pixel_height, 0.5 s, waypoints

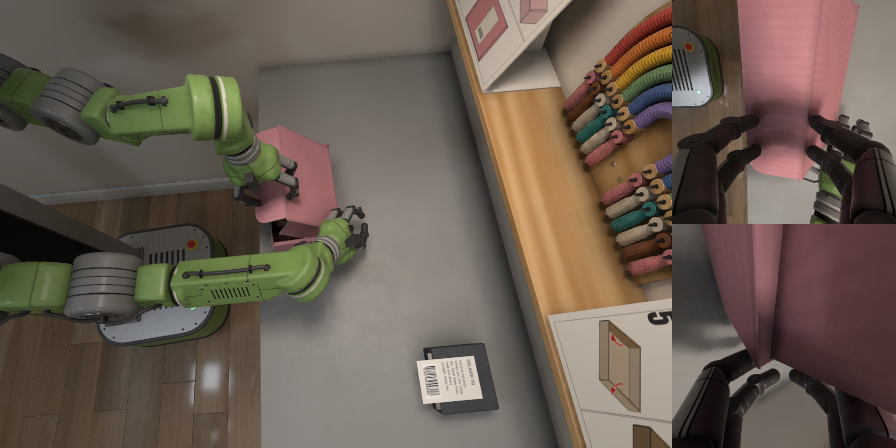R 26 731 274, 39 68 62, -27 -56 79, 10, tips 18 -13 147, 18 13 146, -18 13 147, -18 -13 146. L -142 605 297, 11 99 1, 98 -11 15, 50, tips 19 33 146, 18 -33 146, -18 -33 146, -18 33 146. Base. Camera 799, -2 94 35, 100 2 0

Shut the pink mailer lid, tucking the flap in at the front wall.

R354222068500500500501t500499500i500500500m500500500r500500500 L275190192499499499499t500501500i500500500m500499500r500500500 B499500500
